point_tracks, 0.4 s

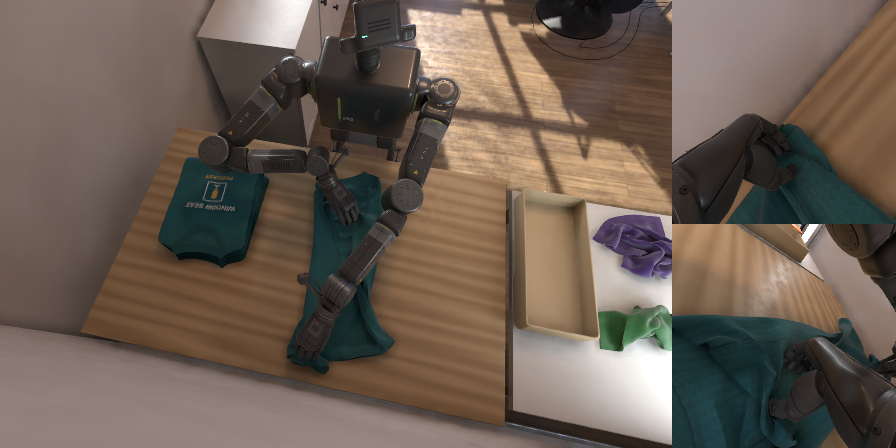R 31 -47 1167, 1 41 91, 68 67 -30, 55, tips 15 13 125, 21 82 125, 4 82 125, -13 82 122, -28 84 109. L -84 339 994, -11 56 82, 54 -66 52, 22, tips 16 -27 125, 21 -64 125, 4 -64 125, -13 -65 122, -28 -66 110. Base. Camera 1070, -1 -40 -92
0: (344.6, 191.8, 1.058)
1: (336.5, 202.0, 1.179)
2: (351.7, 216.4, 1.156)
3: (0.015, 0.013, 0.125)
4: (0.021, 0.082, 0.125)
5: (0.004, 0.082, 0.125)
6: (-0.013, 0.082, 0.122)
7: (-0.028, 0.084, 0.109)
10: (307.9, 327.9, 0.895)
11: (310.3, 334.6, 1.005)
12: (301.7, 346.7, 0.983)
13: (0.016, -0.027, 0.125)
14: (0.021, -0.064, 0.125)
15: (0.004, -0.064, 0.125)
16: (-0.013, -0.065, 0.122)
17: (-0.028, -0.066, 0.110)
base: (0.000, 0.000, 0.000)

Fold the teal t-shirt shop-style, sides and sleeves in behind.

0: (344.7, 191.9, 1.059)
1: (336.5, 201.8, 1.181)
2: (351.9, 216.4, 1.158)
3: (0.017, 0.011, 0.125)
4: (0.021, 0.080, 0.125)
5: (0.004, 0.081, 0.125)
6: (-0.013, 0.081, 0.122)
10: (308.8, 329.1, 0.885)
11: (309.1, 338.9, 0.990)
12: (302.6, 348.1, 0.972)
13: (0.014, -0.038, 0.123)
15: (0.004, -0.065, 0.125)
16: (-0.013, -0.065, 0.121)
